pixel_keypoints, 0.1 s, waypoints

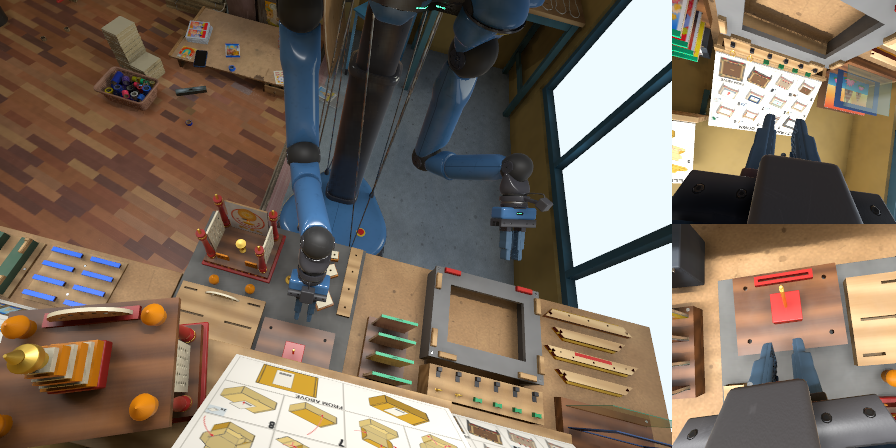R -84 232 876, -19 85 49, -98 -19 -4, 21. L 452 80 873, -3 100 6, 99 3 13, 21. Base. Camera 1822, 13 -45 -89

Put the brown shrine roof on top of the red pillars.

R469607474468663471452658472 L675476499 B500500500
